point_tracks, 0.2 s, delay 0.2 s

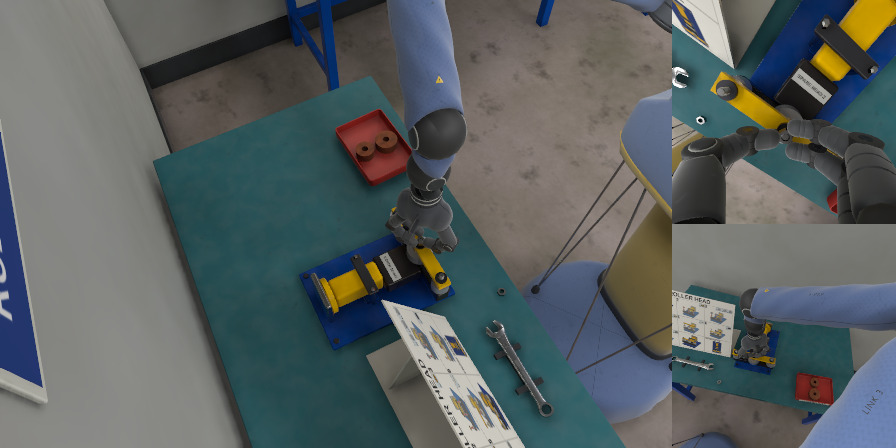R 182 38 1196, 8 51 86, -85 -42 33, 7, tips 0 -16 159, 15 13 160, -15 13 160. Base. Camera 1182, -8 -51 -86
0: (423.2, 211.0, 1.093)
1: (425.9, 243.3, 1.191)
2: (414.7, 238.0, 1.200)
3: (0.000, -0.016, 0.159)
4: (0.015, 0.013, 0.160)
5: (-0.015, 0.013, 0.160)
base: (0.000, 0.000, 0.000)

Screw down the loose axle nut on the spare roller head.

0: (422.8, 211.2, 1.094)
1: (424.0, 243.8, 1.192)
2: (416.1, 237.8, 1.201)
3: (0.000, -0.014, 0.157)
4: (0.015, 0.009, 0.159)
5: (-0.015, 0.009, 0.159)
